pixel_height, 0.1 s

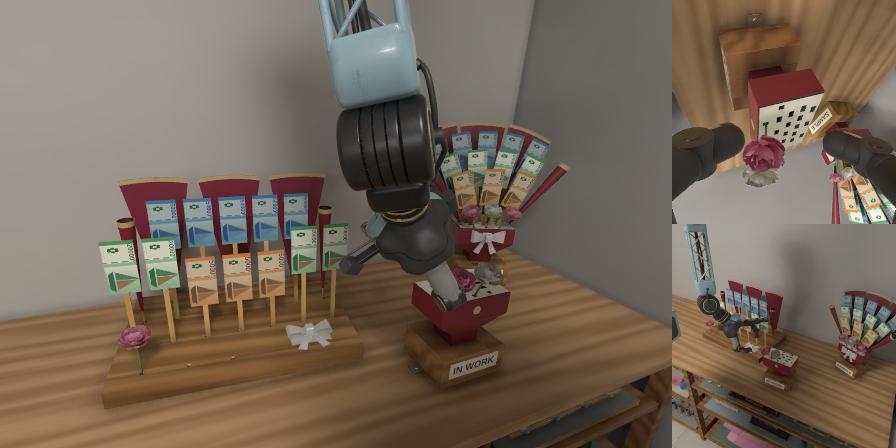R 143 257 506, 33 77 54, -43 -39 82, 58, tips 0 -42 166, 30 125 157, 0 40 168, -30 125 157. Base. Camera 490, 1 33 94, 100 -3 0

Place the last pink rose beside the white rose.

R392279226492484499500t500500500i500500500m500500500r500500500 B500500500
